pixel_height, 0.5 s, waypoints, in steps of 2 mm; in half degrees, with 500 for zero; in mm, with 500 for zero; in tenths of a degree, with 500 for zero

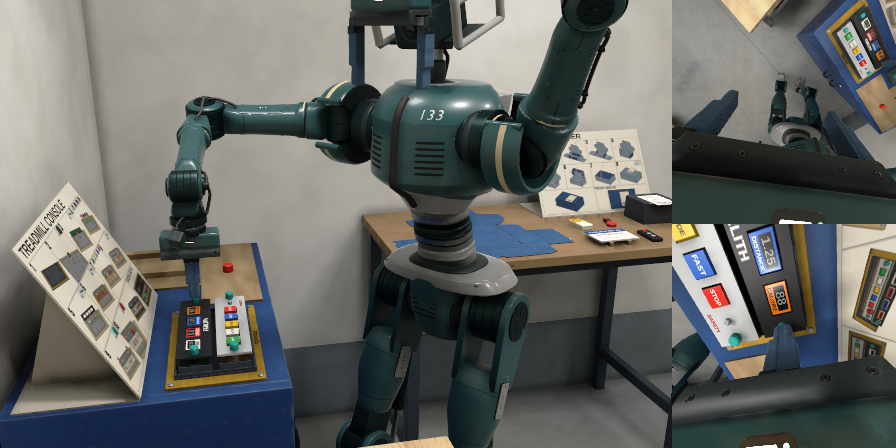R -287 506 1210, 0 100 0, -98 -1 -18, 0. L 75 86 976, 0 100 0, -72 0 70, 110. Base. Camera 1472, -1 30 96, 100 2 0

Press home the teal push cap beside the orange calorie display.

R205284488501500499500 L387078693500500500500 B500500500
